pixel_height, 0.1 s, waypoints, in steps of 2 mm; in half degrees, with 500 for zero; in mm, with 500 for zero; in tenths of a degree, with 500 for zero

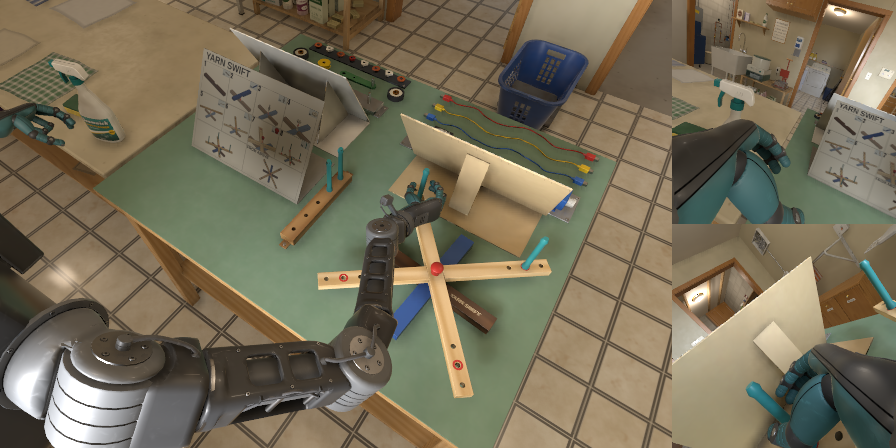R 220 814 685, 7 27 96, 100 0 -8, 32, tips 14 24 124, 23 70 126, 6 70 126, -10 41 63. L -678 720 783, 77 64 1, 1 0 -100, 50, tips 15 -14 124, 24 -80 126, 7 -80 125, -10 -40 66. Base. Camera 1751, 0 82 57, 100 0 0

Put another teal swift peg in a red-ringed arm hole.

R422187470502500499501t500499500i500501500m500500500r500500502 L063131516500499500500t500500500i500500500m499500500r500500500 B500500500
